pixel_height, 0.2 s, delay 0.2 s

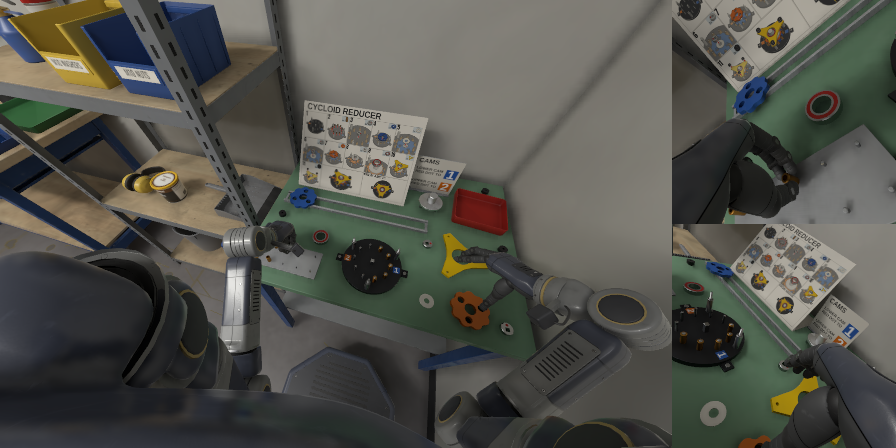R 327 516 205, -23 97 10, -23 -16 96, 96, tips 15 -12 123, 21 106 124, 4 106 125, -13 107 122, -28 104 102. L -150 613 355, 0 100 0, -24 0 -97, 6, tips 15 -36 124, 23 -56 125, 6 -58 126, -10 -40 66, -21 -39 59. Base. Head 16 54. Camera 643, 0 81 59, 100 0 0

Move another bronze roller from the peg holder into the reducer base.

R471280128 L287244042500500500494t500493498i500503499m499507498r500500494l501499496 B500500500
